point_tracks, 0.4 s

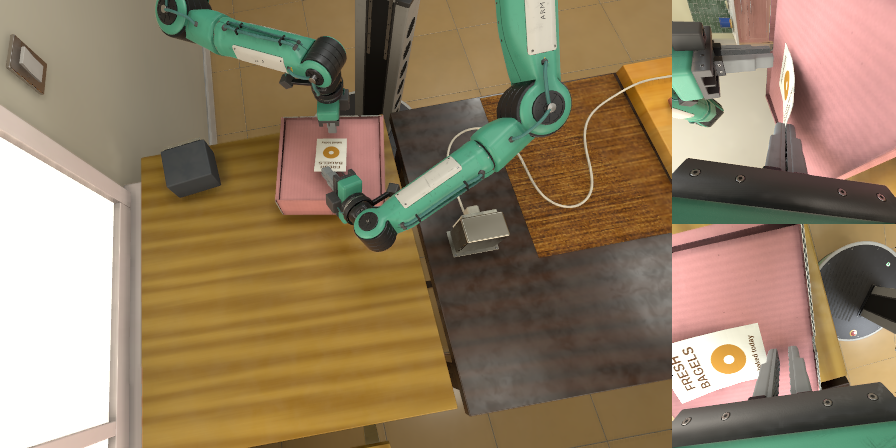R -9 -248 910, 7 34 94, 2 -94 34, 12. L -20 -120 855, -48 -63 61, 3 68 73, 0. Base. Camera 1782, -5 -31 -95
0: (327.1, 91.7, 0.797)
1: (331.2, 129.6, 0.904)
2: (331.6, 118.8, 0.915)
10: (352.2, 202.9, 0.782)
11: (326.6, 175.5, 0.862)
12: (326.2, 168.9, 0.847)
base: (0.000, 0.000, 0.000)

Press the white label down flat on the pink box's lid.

0: (326.7, 107.9, 0.789)
1: (330.9, 144.2, 0.896)
2: (331.2, 133.2, 0.907)
10: (352.2, 203.4, 0.782)
11: (326.7, 176.0, 0.862)
12: (326.3, 169.3, 0.848)
